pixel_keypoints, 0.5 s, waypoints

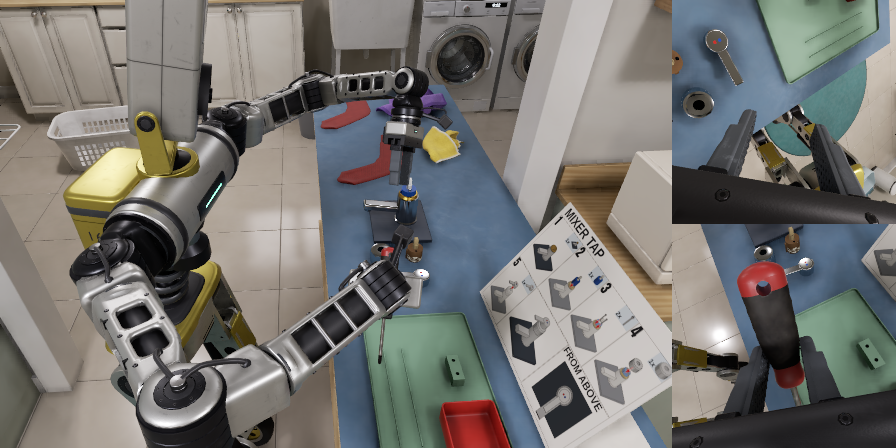R 89 113 868, 13 13 98, 98 11 -14, 29. L 140 -98 1096, -10 99 13, -49 7 -87, 50. Base. Camera 882, 0 -79 -62

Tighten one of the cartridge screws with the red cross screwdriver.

R546531618538537601558541604 L561369422554452393556460407
